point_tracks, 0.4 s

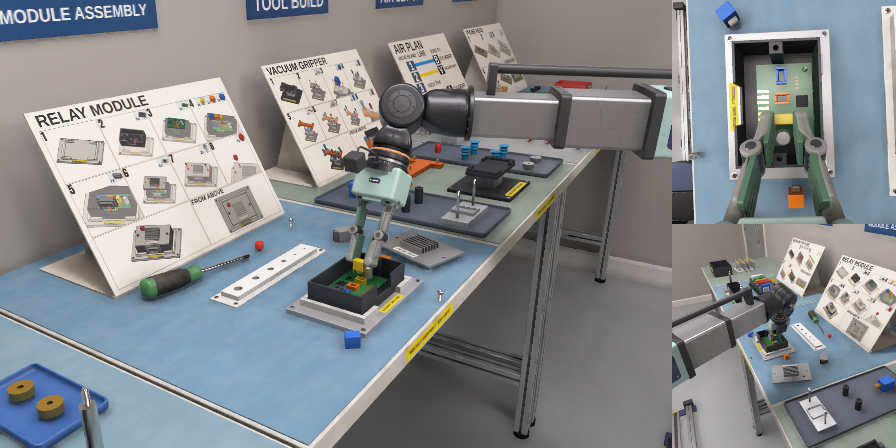R 41 46 931, -26 96 -7, -84 -19 50, 17. Camera 446, -1 -93 -37
0: (382.6, 177.2, 0.939)
1: (372.9, 256.3, 0.921)
2: (351.6, 251.0, 0.940)

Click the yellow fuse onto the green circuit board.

0: (383.3, 180.1, 0.941)
1: (368.8, 257.9, 0.927)
2: (357.2, 255.0, 0.937)
